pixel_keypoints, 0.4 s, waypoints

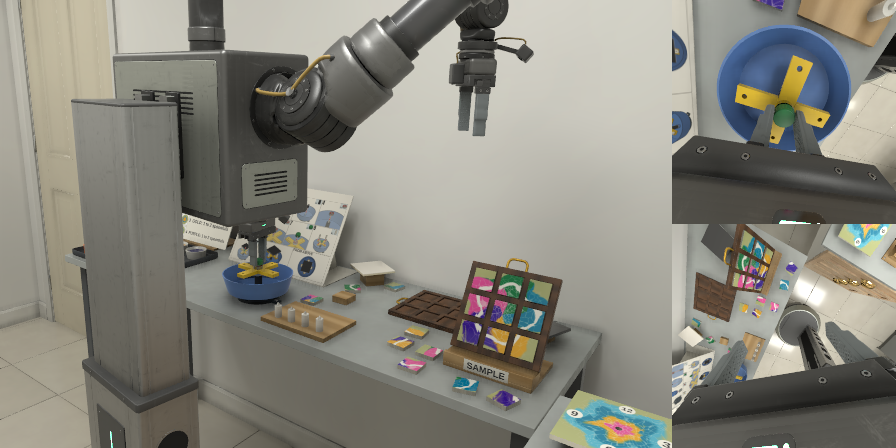R 252 -181 1058, -2 97 24, 1 24 -97, 110. L -225 103 1629, -2 97 25, -53 20 -83, 27. Base. Camera 1415, 2 -97 -24

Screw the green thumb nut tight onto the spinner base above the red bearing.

R638255500 L421491500411554503432550497 B500500500
